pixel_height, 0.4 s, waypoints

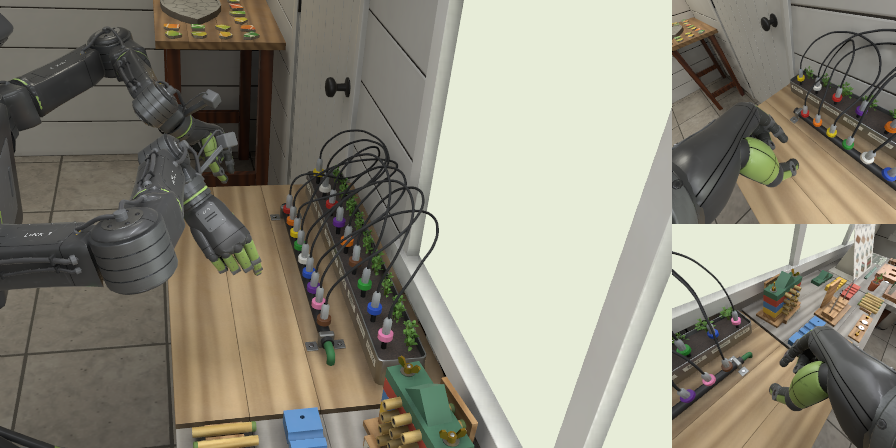R -82 736 1045, 36 89 28, 58 2 -81, 16, tips 15 25 124, 15 68 126, 7 44 74, -10 40 66, -21 39 59. L -159 739 1359, 45 89 -12, -21 -3 -98, 15, tips 16 -26 124, 15 -68 125, 7 -43 74, -10 -40 66, -22 -39 59. Base. Camera 936, 5 53 85, 100 -9 0

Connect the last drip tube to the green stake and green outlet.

done
